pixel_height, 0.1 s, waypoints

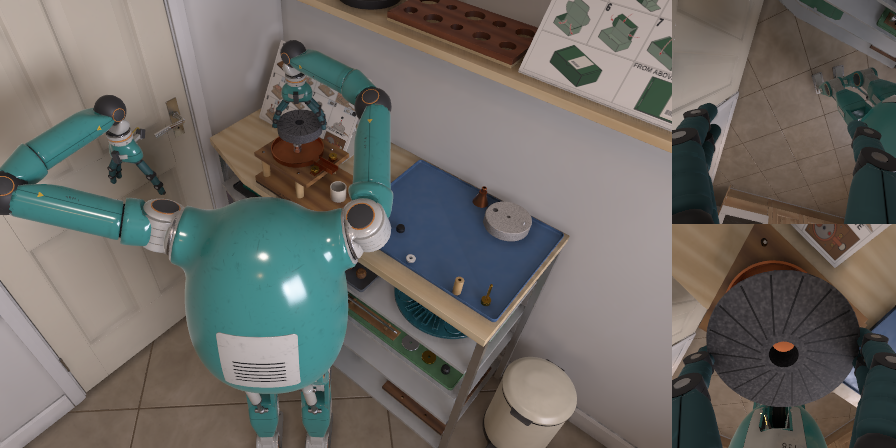R -113 963 1337, 2 100 0, 100 -2 -1, 126, tips 0 -76 144, 12 75 145, -12 74 146. L -540 959 1061, 1 100 0, 93 -1 -37, 126, tips 0 75 145, 12 -74 147, -12 -74 147. Base. Camera 1198, 0 73 69, 100 0 0

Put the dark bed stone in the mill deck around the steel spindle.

R297132195501498500494t500534508i500472507m500475506 L137182239500500500500 B500500500
